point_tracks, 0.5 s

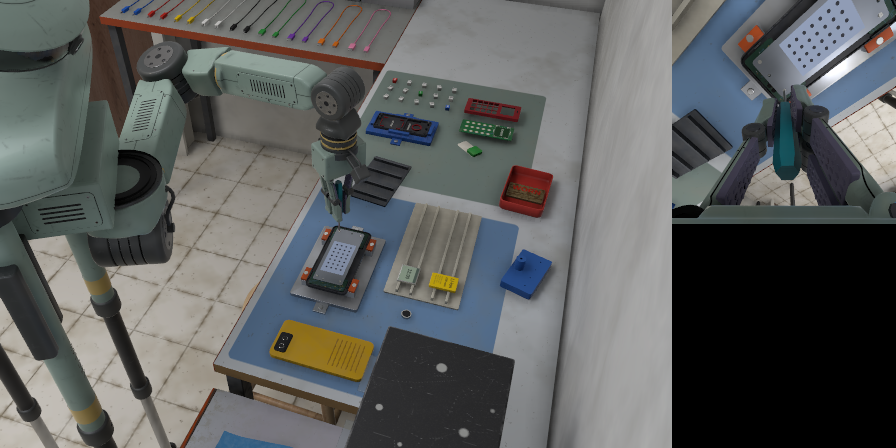R 6 -33 1239, 1 73 68, -86 36 -37, 12. Base. Camera 926, -1 -73 -69
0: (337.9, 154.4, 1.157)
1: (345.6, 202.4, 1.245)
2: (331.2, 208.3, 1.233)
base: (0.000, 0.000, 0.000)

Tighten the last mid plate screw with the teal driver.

0: (338.0, 155.1, 1.157)
1: (343.0, 207.7, 1.235)
2: (333.8, 204.2, 1.243)
